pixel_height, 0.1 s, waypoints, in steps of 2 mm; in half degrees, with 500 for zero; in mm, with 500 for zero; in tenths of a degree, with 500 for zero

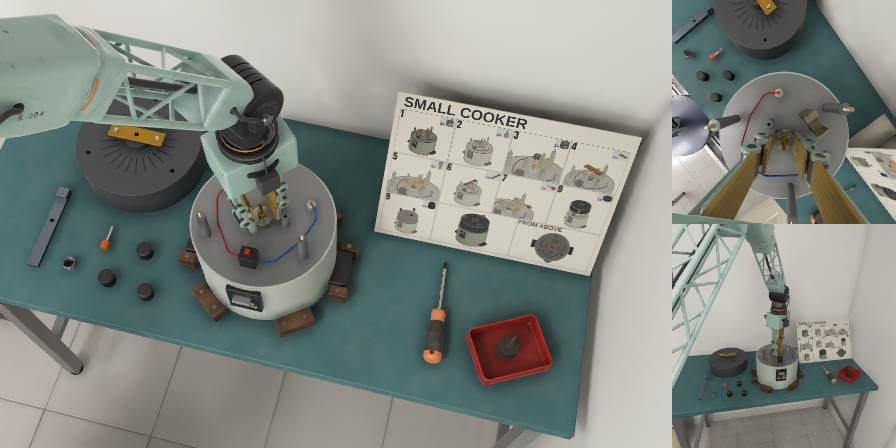R -123 1203 607, 0 100 0, 86 0 52, 35. Base. Camera 2141, 0 90 44, 100 0 0

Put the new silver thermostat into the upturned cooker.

R261212468500499500516 B500500500
